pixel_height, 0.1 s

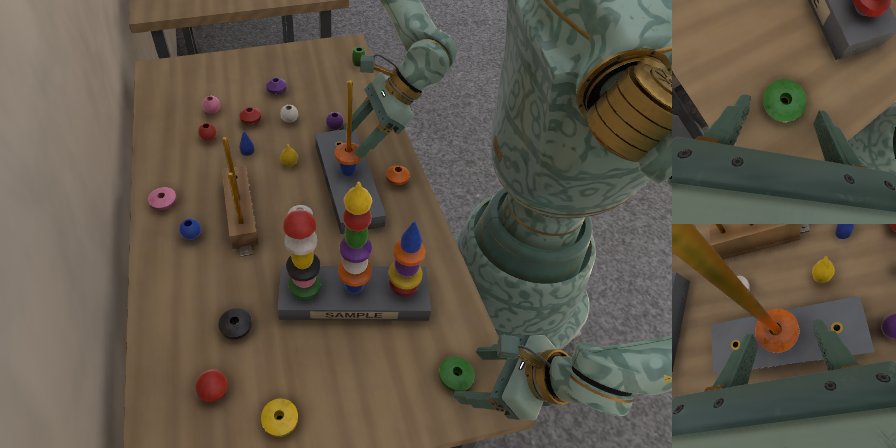R 38 711 785, -62 77 -17, -25 1 97, 65. L 212 784 329, -53 77 34, 54 0 84, 74. Base. Camera 826, 0 78 62, 100 0 0

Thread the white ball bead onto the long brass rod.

R355123120500495501495 L474374042 B500500500
